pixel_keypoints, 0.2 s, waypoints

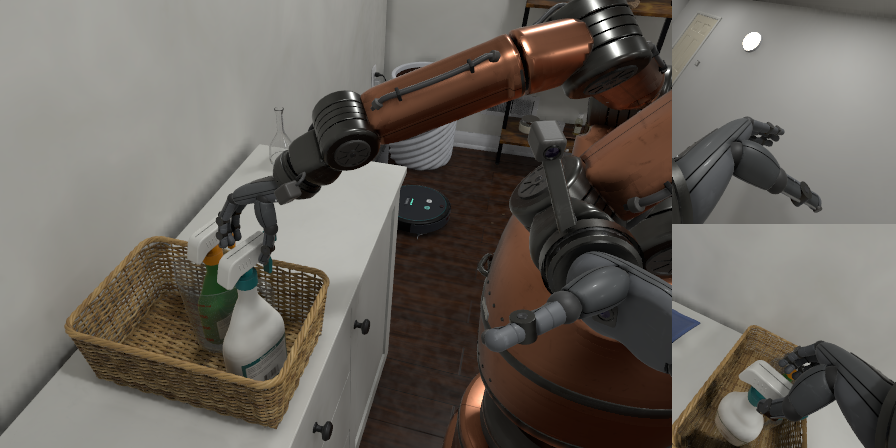R -122 32 728, -19 92 35, -85 -34 41, 50, tips 13 8 105, 18 72 106, 3 71 106, -11 71 102. L 124 76 266, -73 37 -57, -67 -27 69, 81, tips 13 10 103, 18 -89 104, 3 -89 105, -11 -90 102. Camera 735, -1 -80 -60

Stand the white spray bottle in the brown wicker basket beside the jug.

R446326481464480473403443491t501482499i500517498m500518500r500519500 L841574500661666501861810501
